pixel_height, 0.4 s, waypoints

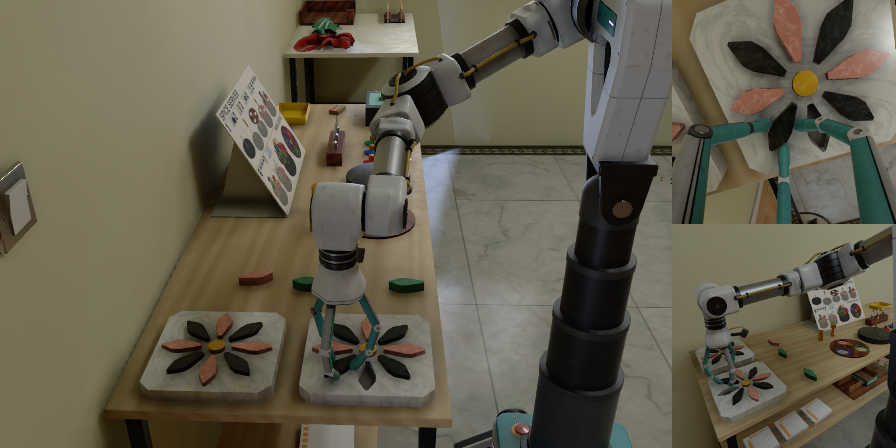R -10 751 904, 0 100 0, 61 0 -79, 33, tips 0 -25 199, 18 10 199, -19 11 199. Camera 784, -1 47 88, 100 2 0

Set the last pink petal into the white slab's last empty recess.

R337353052499500500509t500495500i505502500m497501500
